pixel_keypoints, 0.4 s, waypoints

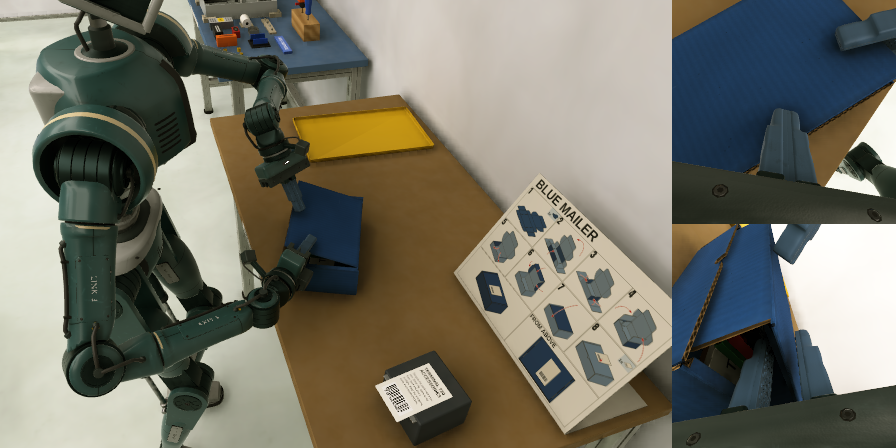R -60 46 1172, 37 -54 76, 30 -70 -64, 21. L -85 -42 1223, 35 87 35, -73 49 -48, 0. Base. Camera 1763, 4 -75 -66

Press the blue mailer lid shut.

R434606455458564461464540455 L442400501457476500466468502
